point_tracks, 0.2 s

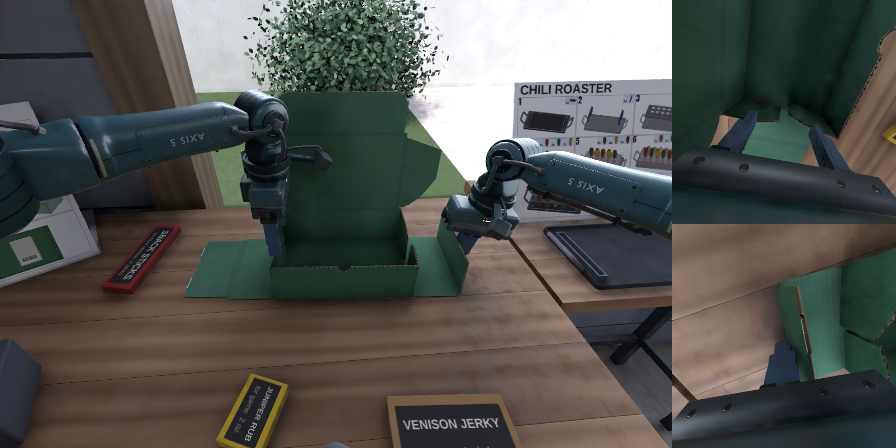R 228 63 617, -20 77 60, -98 -16 -13, 0. L -104 17 575, 0 79 62, 2 62 -79, 73. Base. Camera 448, 0 -79 -61
0: (484.9, 205.2, 0.545)
1: (459.6, 256.5, 0.619)
2: (449.8, 255.0, 0.616)
10: (268.3, 172.7, 0.501)
11: (273.4, 250.2, 0.538)
12: (279.7, 216.6, 0.611)
base: (0.000, 0.000, 0.000)

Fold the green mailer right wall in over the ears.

0: (485.7, 200.2, 0.540)
1: (457.9, 252.6, 0.614)
2: (442.3, 249.1, 0.608)
10: (269.2, 180.0, 0.508)
11: (273.8, 256.3, 0.544)
12: (280.1, 222.4, 0.619)
